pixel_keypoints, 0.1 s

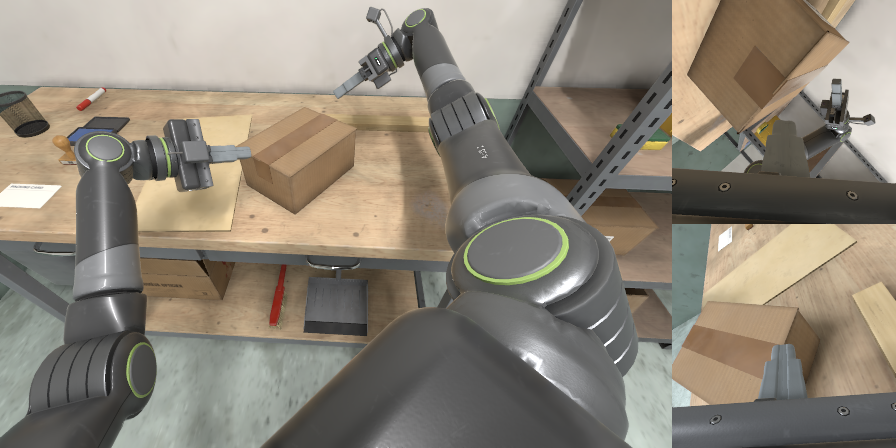R 9 -310 719, -82 45 36, 17 -40 90, 0. L -174 -132 571, 76 -20 62, -18 -98 -10, 0. Camera 1386, 0 -67 -75

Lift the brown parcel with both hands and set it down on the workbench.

R546269522502316517503315525 L342416531408397527411417528
